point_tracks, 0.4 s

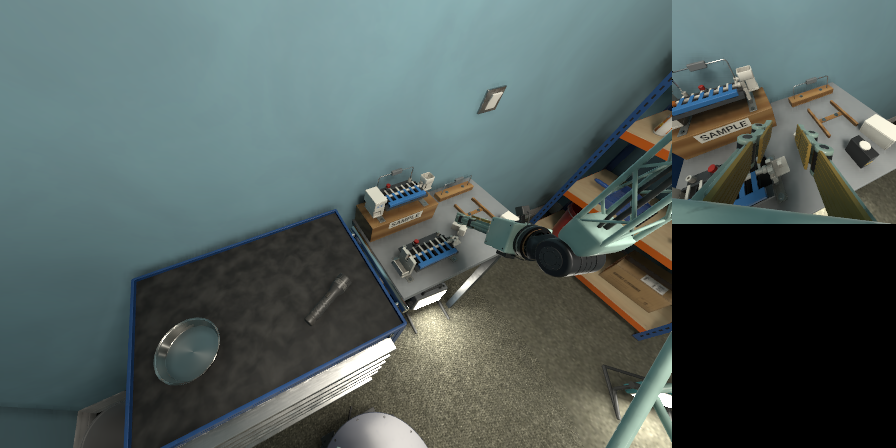R 458 -14 873, -13 -25 96, 97 16 18, 47. Camera 819, 0 -62 -78
0: (493.3, 228.1, 0.758)
1: (459.2, 217.4, 0.867)
2: (476.2, 220.5, 0.879)

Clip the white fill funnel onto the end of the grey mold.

0: (509.2, 224.9, 0.804)
1: (468.4, 216.6, 0.893)
2: (481.2, 212.8, 0.919)
